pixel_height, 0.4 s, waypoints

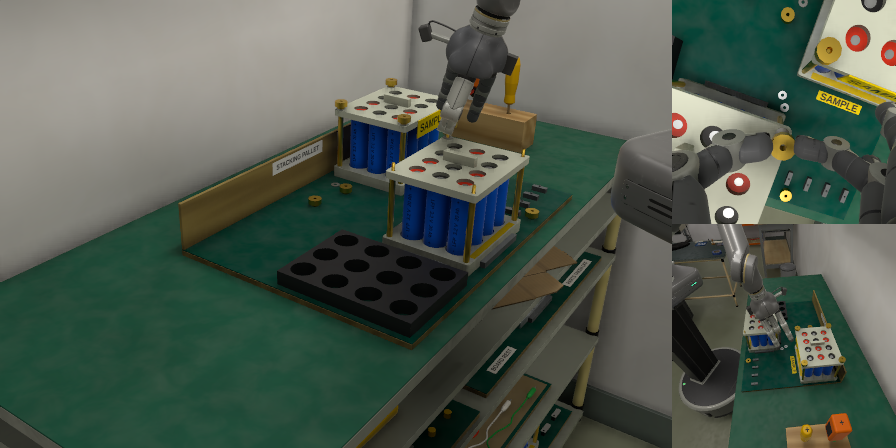R 202 450 1268, -25 96 12, 31 -3 95, 17, tips 0 -22 157, 30 96 176, 0 18 159, -30 94 176. Base. Camera 623, 1 45 89, 100 -2 0

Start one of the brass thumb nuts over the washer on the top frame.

R446131159500500500486t500506497i500500500m500489495r500500500 B500500500
